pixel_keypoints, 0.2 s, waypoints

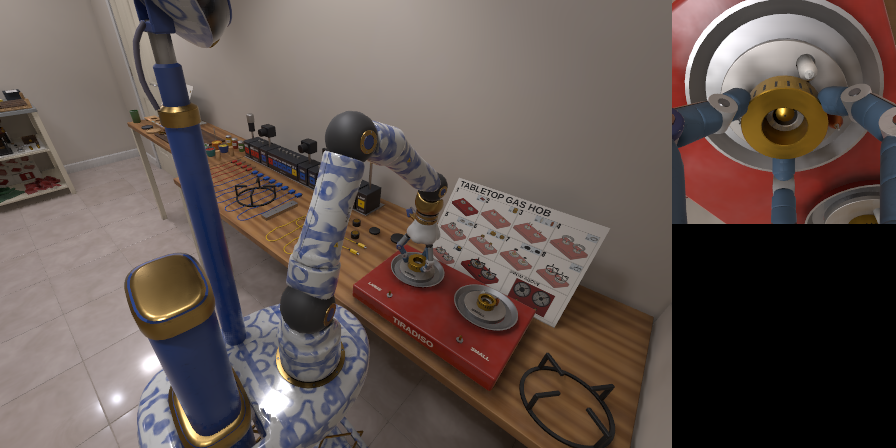R 247 109 968, 0 82 58, 97 14 -21, 51, tips 0 -33 146, 30 17 147, -29 17 146. Base. Camera 731, 1 -83 -56

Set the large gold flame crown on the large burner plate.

R587507503571553502590557505t500512497i483492495m517492493 B500500500
